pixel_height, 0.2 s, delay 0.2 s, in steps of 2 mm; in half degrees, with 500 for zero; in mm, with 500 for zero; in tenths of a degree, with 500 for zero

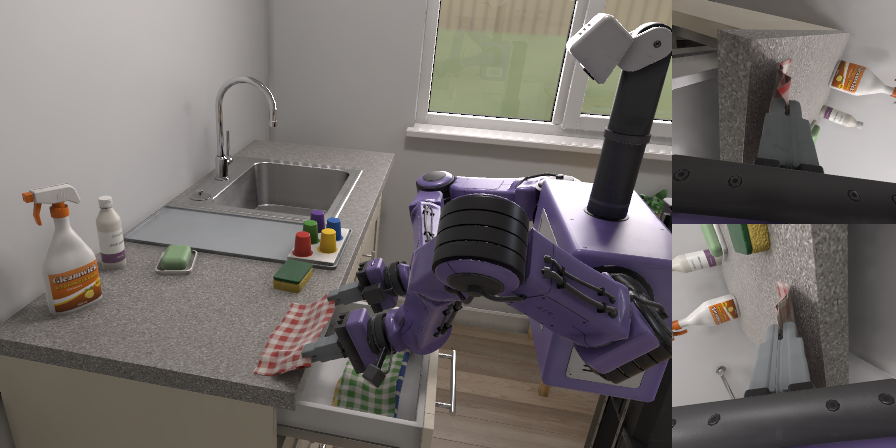R 22 595 956, -87 46 20, 45 89 -11, 2. L -20 596 772, -87 46 20, -45 -89 10, 2. Base. Camera 1555, 2 41 91, 100 -4 0

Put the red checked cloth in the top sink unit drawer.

R339280498496500485498 L316331499497500484498 B500500500
